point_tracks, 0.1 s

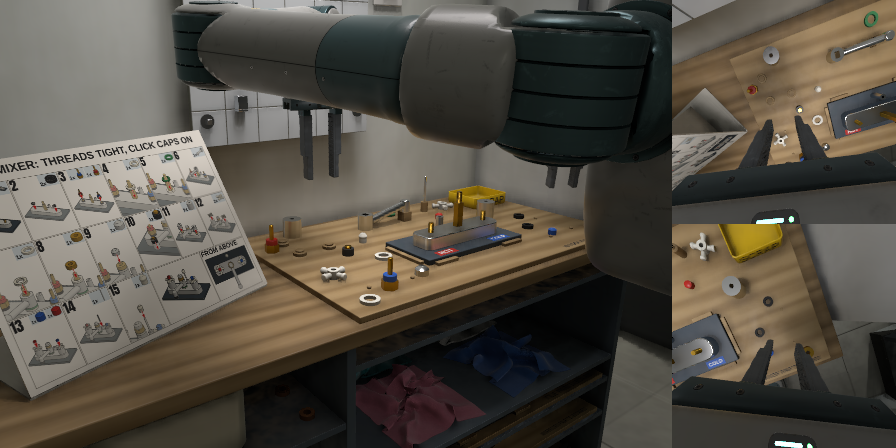R 500 -94 1247, -1 91 41, 100 -3 8, 40. L -28 -99 1068, 1 96 29, 91 -13 39, 40. Base. Camera 398, 0 -96 -29
0: (570.3, 127.1, 1.198)
1: (547.7, 180.7, 1.245)
2: (573.8, 180.1, 1.249)
10: (319.0, 106.2, 1.034)
11: (334.7, 169.2, 1.080)
12: (305.4, 172.1, 1.056)
base: (0.000, 0.000, 0.000)

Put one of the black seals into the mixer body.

0: (545.4, 139.2, 1.250)
1: (525.0, 189.0, 1.304)
2: (546.9, 188.4, 1.308)
10: (289.6, 129.9, 1.059)
11: (304.9, 190.6, 1.104)
12: (277.1, 193.3, 1.084)
